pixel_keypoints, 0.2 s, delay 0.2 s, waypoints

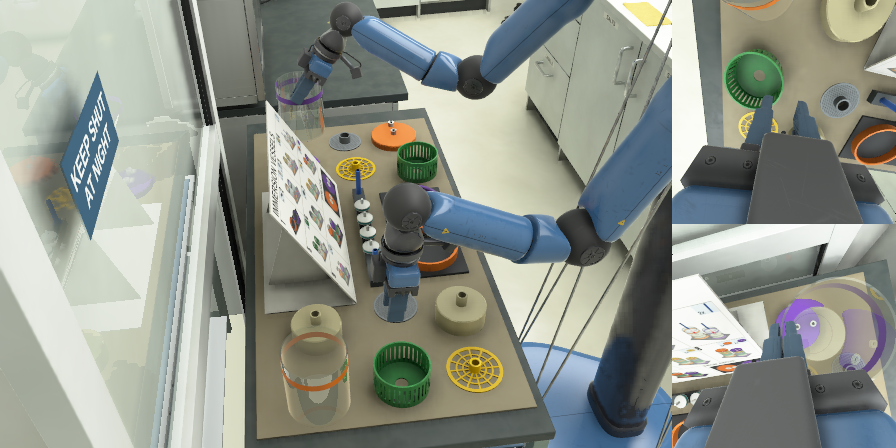R -93 -308 1603, -52 68 52, -7 -64 77, 7. L 102 146 1165, -4 77 63, -12 -63 77, 28. Base. Camera 1026, -5 -77 -64

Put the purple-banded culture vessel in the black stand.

R486243495461306497461301494 L564541494555602494560631494 B500500500
